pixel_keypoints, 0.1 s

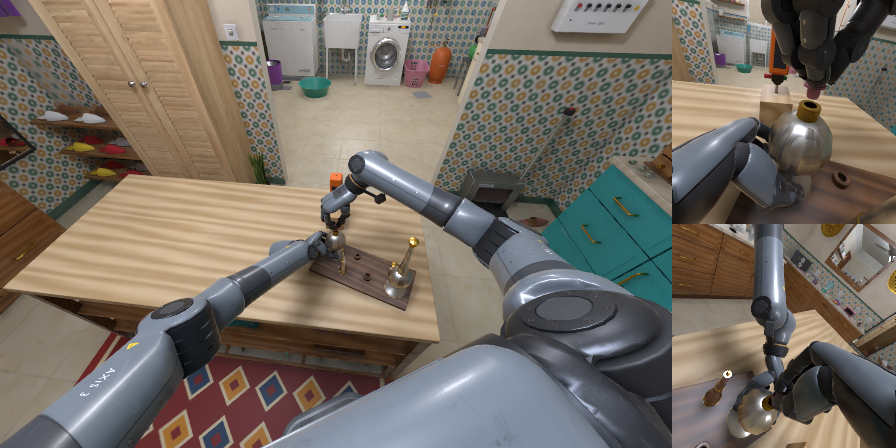R -2 1 751, 0 66 75, -97 17 -15, 0, tips 17 37 123, 24 55 124, 6 52 125, -13 42 57. L -9 94 860, 69 48 55, 7 70 -71, 24, tips 21 -18 124, 26 -74 125, 6 -44 69, -13 -42 61. Base. Camera 738, 0 -66 -75

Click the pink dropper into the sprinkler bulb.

R499459511502499509495501509t499510497i500495498m500495497r500499500 L472519510496546516495537504t497491498i500507499m500500500r500500499 B500500500
